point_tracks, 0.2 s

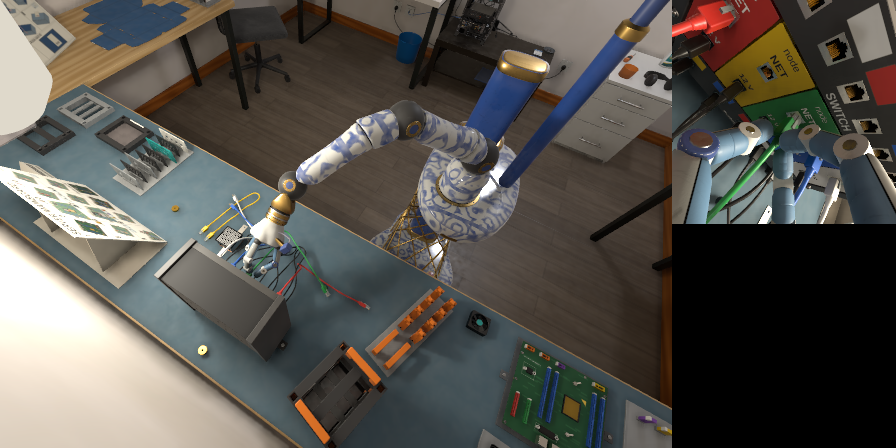R -227 122 822, -46 88 13, -86 -42 -28, 12, tips 0 -19 146, 4 2 140, -16 8 146. Base. Camera 953, 7 -52 -85
0: (269.5, 229.6, 0.807)
1: (255.4, 271.3, 0.827)
2: (244.1, 266.7, 0.818)
3: (0.000, -0.019, 0.146)
4: (0.004, 0.002, 0.140)
5: (-0.016, 0.008, 0.146)
base: (0.000, 0.000, 0.000)

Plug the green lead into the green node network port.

0: (271.2, 229.1, 0.820)
1: (257.0, 271.2, 0.832)
2: (243.9, 265.6, 0.822)
4: (0.011, 0.006, 0.143)
5: (-0.017, 0.009, 0.147)
